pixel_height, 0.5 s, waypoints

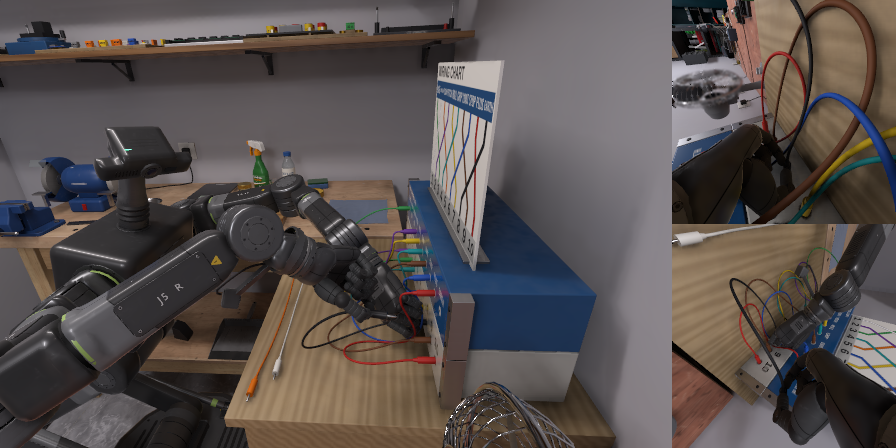R 43 336 418, 74 56 -38, 24 31 92, 1, tips 18 35 106, 18 57 108, 7 46 63, -11 43 55, -22 42 50. L 149 474 563, 82 57 0, 11 -16 98, 1, tips 19 -35 106, 19 -56 108, 7 -45 63, -10 -43 56, -22 -42 51. Base. Camera 513, -2 41 91, 100 4 0

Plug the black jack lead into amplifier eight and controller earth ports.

R375315176500500500499t500507496i501492496m500500500r500500500l500500500 L418321041500499500499t502480487i505519487m500500500r499500499l501500499 B500500500
